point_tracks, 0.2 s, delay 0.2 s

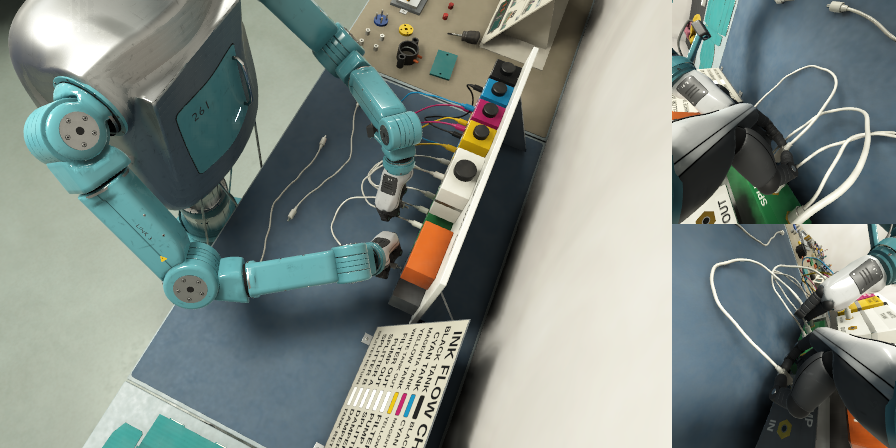R 124 93 1119, 33 56 76, 43 -81 41, 1, tips 19 35 106, 19 57 108, 6 45 62. L 143 -42 1165, 38 26 89, 42 -90 8, 1, tips 18 -35 106, 18 -57 107, 7 -45 62. Base. Camera 1088, 6 -43 -90
0: (376.5, 235.8, 1.028)
1: (389.3, 269.3, 1.115)
2: (392.9, 261.2, 1.124)
3: (0.019, 0.035, 0.106)
4: (0.019, 0.057, 0.108)
5: (0.006, 0.045, 0.062)
10: (381.8, 187.9, 1.059)
11: (399.4, 200.4, 1.166)
12: (395.6, 208.8, 1.164)
13: (0.018, -0.035, 0.106)
14: (0.018, -0.057, 0.107)
15: (0.007, -0.045, 0.062)
base: (0.000, 0.000, 0.000)

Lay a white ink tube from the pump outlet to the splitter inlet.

0: (379.8, 237.1, 1.027)
1: (392.5, 270.4, 1.114)
2: (396.0, 262.6, 1.122)
3: (0.020, 0.043, 0.102)
4: (0.020, 0.049, 0.103)
10: (381.7, 187.5, 1.059)
11: (399.3, 200.3, 1.166)
12: (395.7, 208.2, 1.165)
13: (0.018, -0.041, 0.104)
14: (0.020, -0.049, 0.101)
